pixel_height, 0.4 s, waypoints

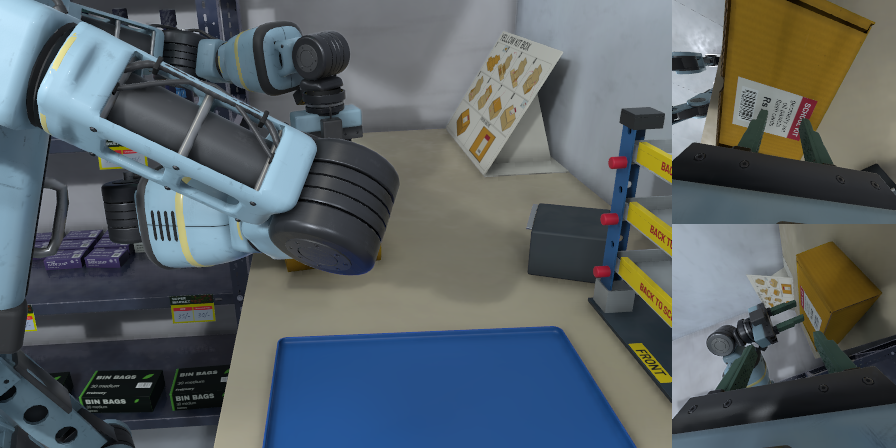R -129 286 835, 60 13 79, -16 99 -4, 80. L -25 341 978, 2 100 -1, 96 -2 27, 45. Base. Camera 454, -2 40 92, 100 5 0

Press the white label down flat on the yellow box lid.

R256179167 L330194086502508499500 B500500500
